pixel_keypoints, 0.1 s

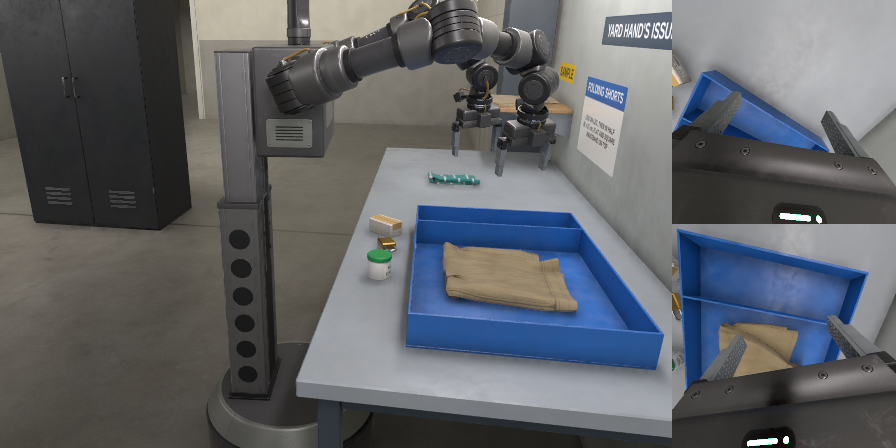R 455 -139 1325, 0 83 56, 97 -14 21, 110. L 396 -214 1537, 3 88 48, 97 -15 21, 110. Base. Camera 1359, 0 -94 -34

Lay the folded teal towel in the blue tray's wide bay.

R692347499659419499706410499 L641326499657383499616391499 B488499555
